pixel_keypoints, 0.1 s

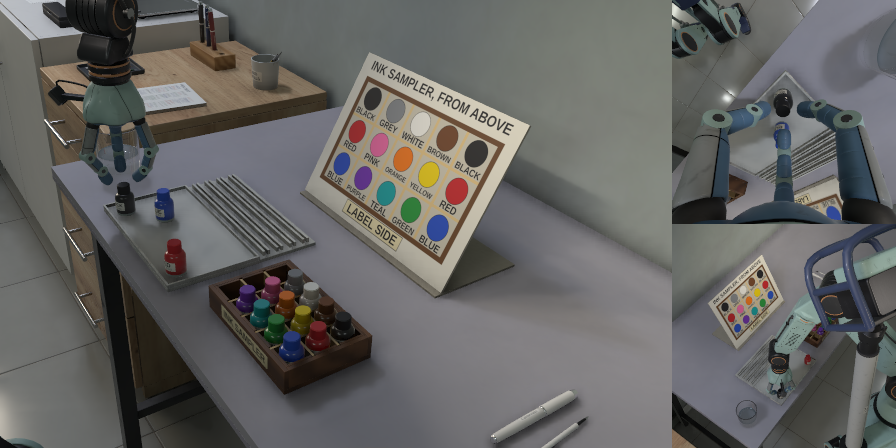R -338 -84 1126, -5 86 50, 65 -36 67, 35, tips 0 -26 147, 22 13 146, -22 13 147. Base. Camera 1343, 4 -86 -51

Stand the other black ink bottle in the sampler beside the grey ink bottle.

R279314501273429503300414500t500502500i498498500m502499500
